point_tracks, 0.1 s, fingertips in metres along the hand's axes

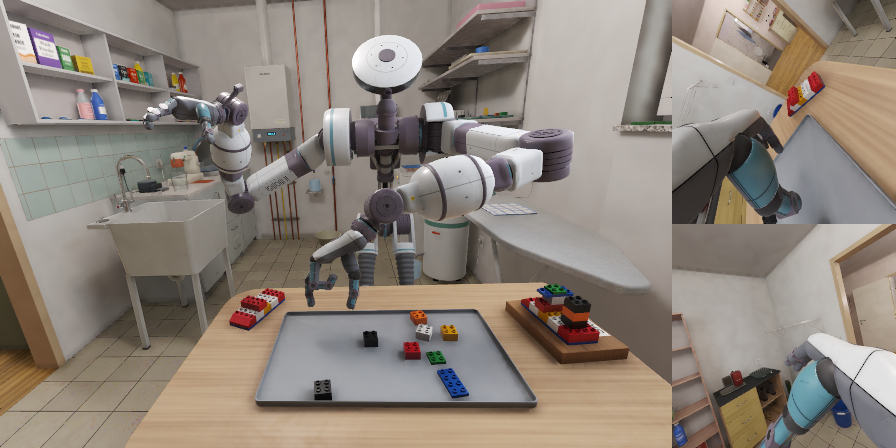R -403 -247 826, 13 75 -64, -87 -23 -45, 119, tips 21 -14 152, 30 130 154, 6 130 155. L -12 179 743, -4 99 -14, 99 3 -11, 48, tips 22 -11 153, 21 -104 155, 9 -54 93. Camera 482, -5 -95 -29
0: (188.4, 104.8, 0.903)
1: (208.6, 137.6, 0.857)
2: (150.9, 118.5, 0.795)
3 thumb: (0.021, -0.014, 0.152)
4 index: (0.030, 0.130, 0.154)
5 middle: (0.006, 0.130, 0.155)
10: (331.9, 248.0, 0.760)
11: (344.0, 299.9, 0.739)
12: (315.5, 298.4, 0.747)
13 thumb: (0.022, -0.011, 0.153)
14 index: (0.021, -0.104, 0.155)
15 middle: (0.009, -0.054, 0.093)

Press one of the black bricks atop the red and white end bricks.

0: (188.4, 104.7, 0.903)
1: (208.7, 137.6, 0.857)
2: (150.9, 118.4, 0.795)
10: (348.5, 251.2, 0.741)
11: (363.3, 304.0, 0.721)
12: (333.6, 303.6, 0.725)
14 index: (0.021, -0.105, 0.155)
